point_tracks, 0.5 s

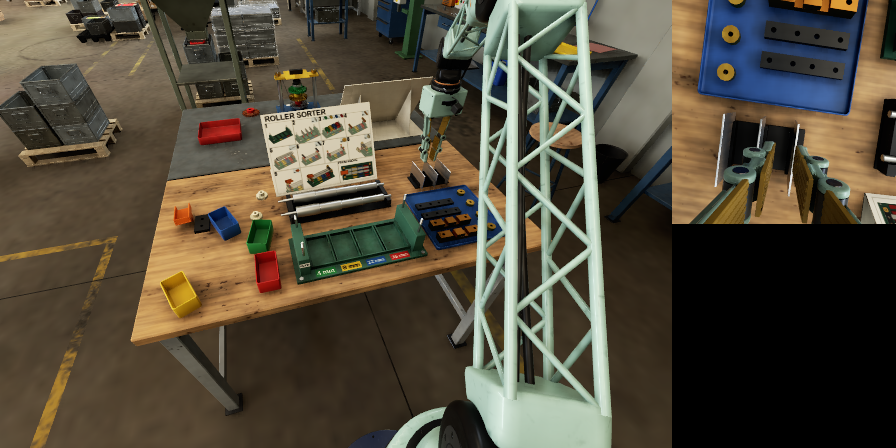R 350 -261 1105, 0 72 69, -97 18 -18, 24. Base. Head -15 45. Camera 738, 0 -71 -71
0: (435.5, 122.9, 1.022)
1: (433.4, 152.6, 1.109)
2: (422.8, 154.2, 1.102)
base: (0.000, 0.000, 0.000)
head: (-0.260, 0.786)

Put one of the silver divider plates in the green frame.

0: (427.1, 127.6, 1.054)
1: (425.3, 155.9, 1.143)
2: (415.0, 157.4, 1.135)
head: (-0.262, 0.785)
